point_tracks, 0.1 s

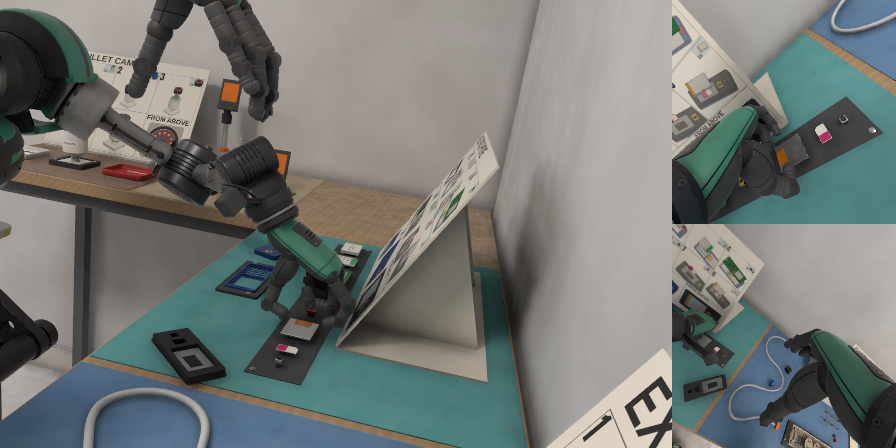R -122 -115 533, -14 95 27, 98 17 -9, 96, tips 15 -12 123, 21 106 124, 4 106 125, -13 107 122, -28 104 102. L -41 132 781, -14 95 27, -97 -19 16, 29, tips 16 -16 107, 16 -77 108, 6 -44 74, -10 -40 66, -22 -39 60. Base. Camera 359, 14 -95 -27
0: (209.6, -51.4, 0.501)
1: (136.5, 84.0, 0.538)
2: (261.7, 103.4, 0.528)
3: (0.015, -0.012, 0.123)
4: (0.021, 0.106, 0.124)
5: (0.004, 0.106, 0.125)
6: (-0.013, 0.107, 0.122)
7: (-0.028, 0.104, 0.102)
10: (315.4, 237.3, 0.748)
11: (285.5, 320.3, 0.785)
12: (321.5, 328.3, 0.777)
13: (0.016, -0.016, 0.107)
14: (0.016, -0.077, 0.108)
15: (0.006, -0.044, 0.074)
16: (-0.010, -0.040, 0.066)
17: (-0.022, -0.039, 0.060)
base: (0.000, 0.000, 0.000)

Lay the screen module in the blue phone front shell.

0: (209.8, -51.4, 0.501)
1: (136.8, 84.0, 0.538)
2: (261.9, 103.4, 0.528)
10: (311.6, 242.6, 0.750)
11: (282.8, 325.2, 0.787)
12: (318.6, 333.2, 0.779)
14: (0.016, -0.078, 0.108)
15: (0.007, -0.044, 0.075)
16: (-0.010, -0.040, 0.067)
17: (-0.021, -0.039, 0.060)
